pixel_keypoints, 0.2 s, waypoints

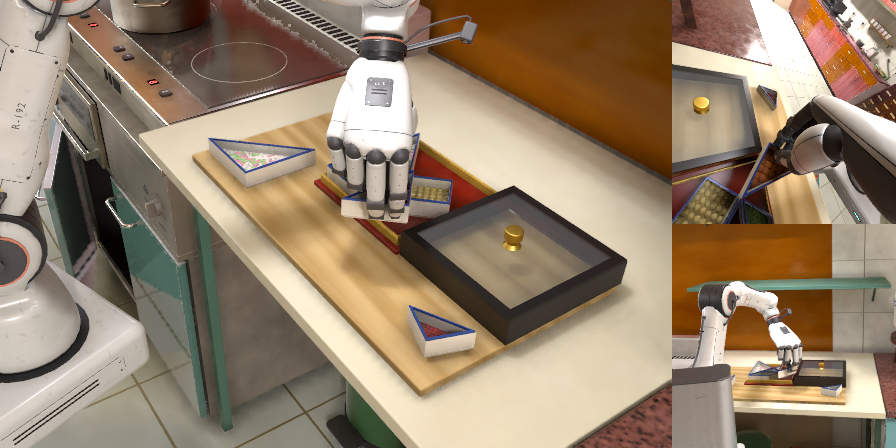R 72 -32 1054, 1 76 65, -14 64 -75, 0, tips 21 58 176, 33 77 178, 8 76 178, -14 61 79, -31 60 72. Base. Camera 709, 1 -81 -59

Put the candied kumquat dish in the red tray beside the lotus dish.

R553354507553453508548469506t503527489i498488495m500488493r500500500l501499501 B500500500
